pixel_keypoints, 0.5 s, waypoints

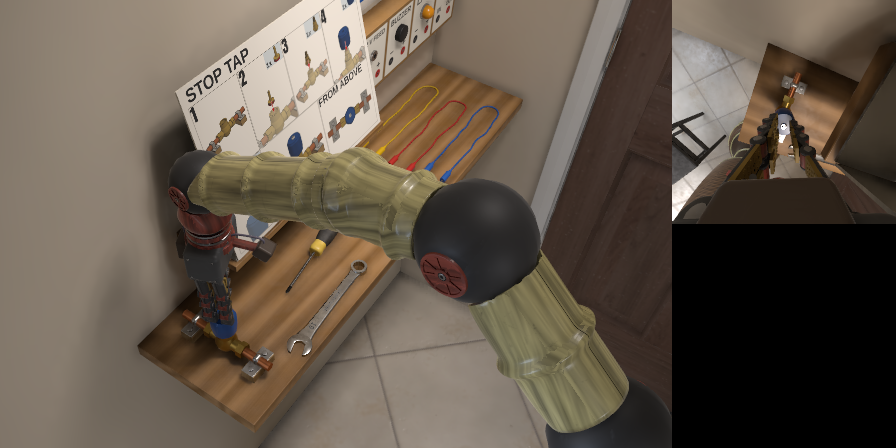R -180 130 1119, -3 66 75, 18 -73 65, 17. Camera 1040, 3 -67 -74

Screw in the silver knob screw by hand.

R378550501394632504377612496
